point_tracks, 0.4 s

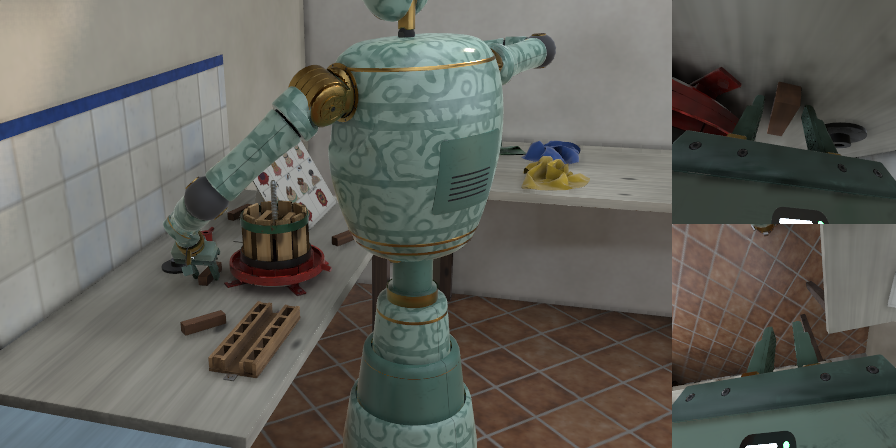R 290 -295 2165, 2 93 36, -96 -8 28, 23. L -346 134 1933, 14 64 76, -97 -6 23, 48. Base. Camera 821, -2 -94 -35
0: (433.2, 83.7, 2.122)
1: (439.5, 124.4, 2.159)
2: (425.1, 123.7, 2.171)
10: (191.9, 245.8, 1.842)
11: (193.0, 272.5, 1.941)
12: (216.9, 274.3, 1.926)
base: (0.000, 0.000, 0.000)

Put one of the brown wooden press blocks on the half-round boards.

0: (433.3, 83.7, 2.122)
1: (439.5, 124.4, 2.159)
2: (425.1, 123.7, 2.171)
10: (191.9, 245.8, 1.843)
11: (201.4, 273.0, 1.936)
12: (208.4, 273.6, 1.932)
